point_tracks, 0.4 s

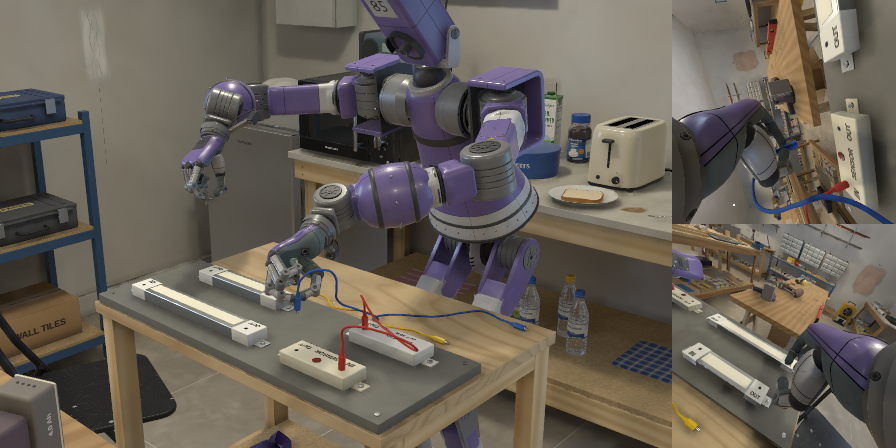R -264 -50 1811, 14 98 10, -57 16 -80, 12, tips 17 28 106, 17 66 108, 7 43 74, -10 40 66. L -64 126 1414, 22 70 -68, 97 -8 22, 1, tips 17 -34 107, 19 -55 108, 7 -45 63, -10 -43 55. Base. Camera 689, -1 -95 -31
0: (200.5, 142.3, 1.799)
1: (214.8, 198.0, 1.824)
2: (204.2, 200.1, 1.798)
3: (0.017, 0.028, 0.106)
4: (0.017, 0.066, 0.108)
5: (0.007, 0.043, 0.074)
6: (-0.010, 0.040, 0.066)
10: (283.3, 247.2, 1.495)
11: (302.5, 299.2, 1.416)
12: (290.0, 300.5, 1.412)
13: (0.017, -0.034, 0.107)
14: (0.019, -0.055, 0.108)
15: (0.007, -0.045, 0.063)
16: (-0.010, -0.043, 0.055)
base: (0.000, 0.000, 0.000)

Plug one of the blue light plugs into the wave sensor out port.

0: (200.6, 142.4, 1.799)
1: (214.8, 198.0, 1.824)
2: (204.2, 200.1, 1.798)
3: (0.017, 0.027, 0.106)
10: (282.6, 264.0, 1.511)
11: (301.4, 313.5, 1.427)
12: (289.6, 314.8, 1.423)
13: (0.017, -0.039, 0.105)
14: (0.020, -0.050, 0.105)
